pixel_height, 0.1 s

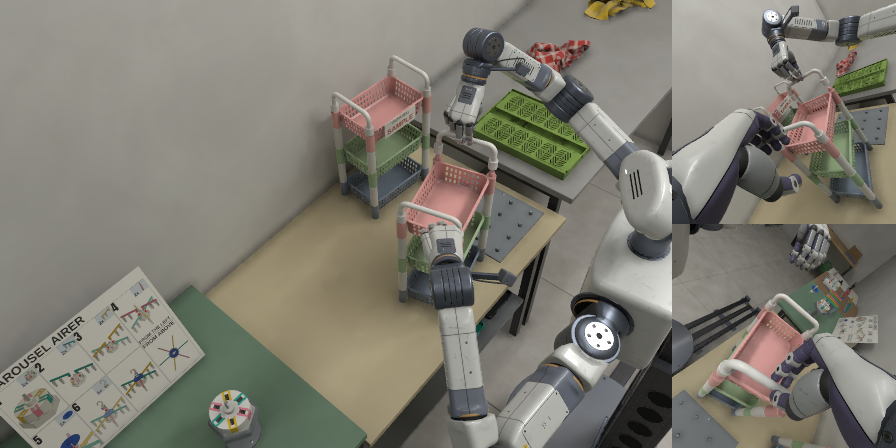R 222 1061 1129, 0 100 2, -47 2 -88, 7, tips 15 29 124, 24 51 126, 6 51 125, -10 43 56, -22 41 51. L 136 1058 787, 1 91 42, -2 42 -91, 42, tips 15 -18 124, 21 -75 125, 4 -75 125, -13 -76 121, -28 -78 109. Base. Camera 1508, -7 77 64, 100 9 0

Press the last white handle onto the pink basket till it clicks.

R465141435500498500493t501517495i498492497m499493496r500500500l500500500 L447251450500500500501t500501499i500499501m500501500r500499500l500501500
